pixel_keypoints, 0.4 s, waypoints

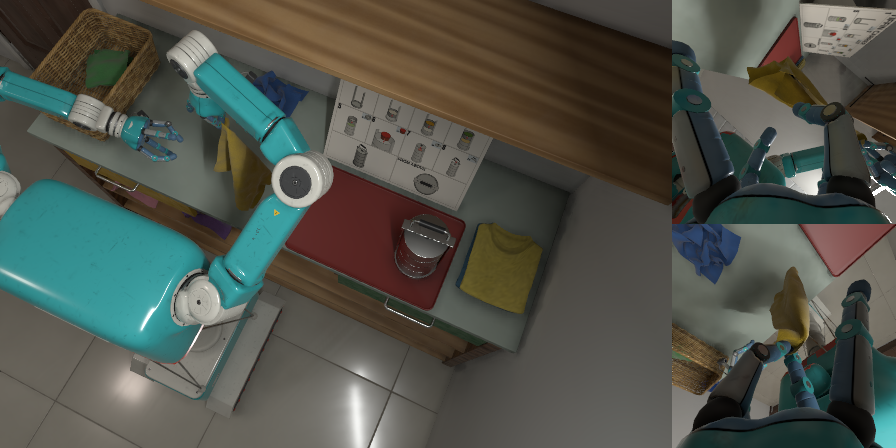R -251 -225 1093, 1 34 94, -41 86 -30, 0, tips 0 1 122, 83 0 119, 0 7 128, -76 0 122. L -404 -193 1263, 90 34 27, 30 -93 19, 30, tips 0 22 123, 96 0 108, 0 -22 123, -90 0 114. Base. Camera 1330, 0 -34 -94

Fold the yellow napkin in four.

R371296500388337501381352499t500524479i502500498m500452457r500500500 L299371504350382498344410502t500500500i500500500m500499500r497500497 B500500500
